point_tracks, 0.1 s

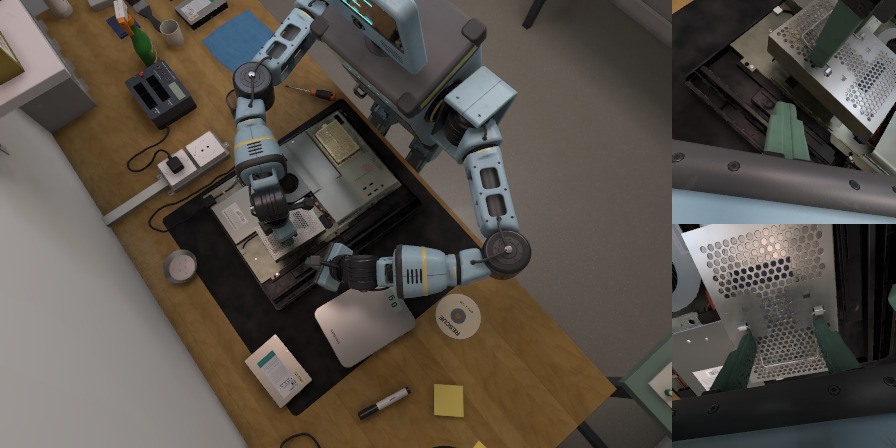R -144 20 1180, 2 31 95, 55 79 -27, 62. L -67 102 1156, -62 -4 79, 39 -88 27, 0. Base. Camera 1237, -3 -32 -95
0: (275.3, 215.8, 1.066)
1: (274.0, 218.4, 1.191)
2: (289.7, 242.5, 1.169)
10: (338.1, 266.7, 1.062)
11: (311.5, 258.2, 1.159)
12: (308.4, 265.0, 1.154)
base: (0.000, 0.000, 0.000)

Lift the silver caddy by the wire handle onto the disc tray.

0: (269.1, 210.7, 1.061)
1: (271.6, 214.2, 1.186)
2: (281.7, 237.4, 1.164)
10: (333.0, 269.0, 1.067)
11: (307.3, 256.8, 1.163)
12: (303.5, 263.4, 1.158)
